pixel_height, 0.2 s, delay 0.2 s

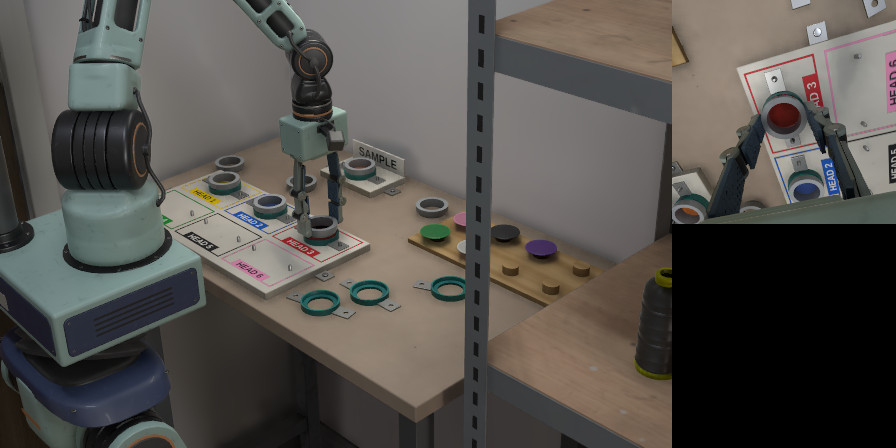R -64 823 1592, 1 100 0, -75 0 -66, 55. Base. Camera 876, -2 47 88, 100 5 0

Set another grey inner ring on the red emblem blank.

R319218049500500500515
